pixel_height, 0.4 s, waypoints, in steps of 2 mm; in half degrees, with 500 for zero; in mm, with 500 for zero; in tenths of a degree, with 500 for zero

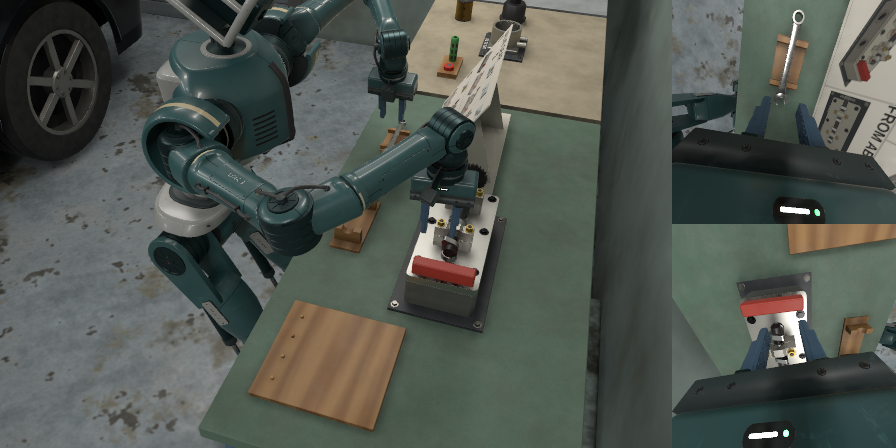R 186 785 881, 1 100 0, -98 1 22, 40. L 138 858 1385, 5 98 19, 94 1 -33, 36. Base. Camera 1823, 0 66 75, 100 0 0

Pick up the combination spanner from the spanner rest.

R385255523500500501500 L390128453512500495500 B500500500
